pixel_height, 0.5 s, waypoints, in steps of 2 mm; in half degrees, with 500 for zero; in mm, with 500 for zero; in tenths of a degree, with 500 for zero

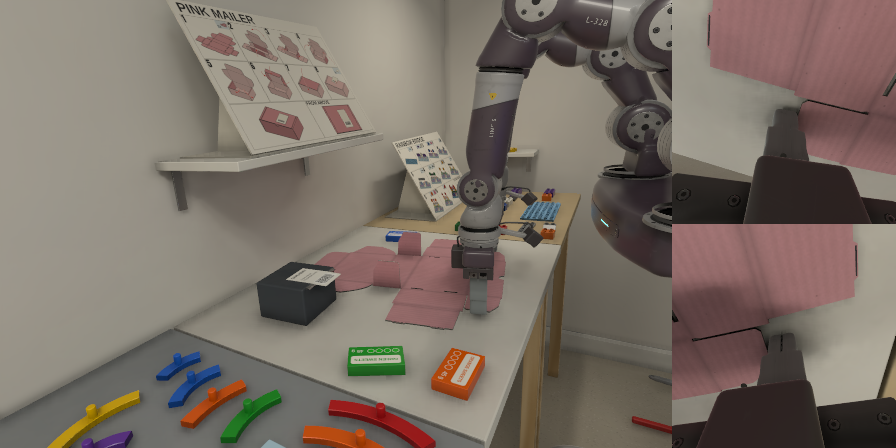R 372 369 1001, -1 100 0, 44 0 90, 0. L 231 365 679, 0 100 0, 34 0 94, 0. Base. Camera 1181, -2 27 96, 100 8 0

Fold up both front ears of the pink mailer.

R490246405500500500505 L476307407501500500501 B500500500
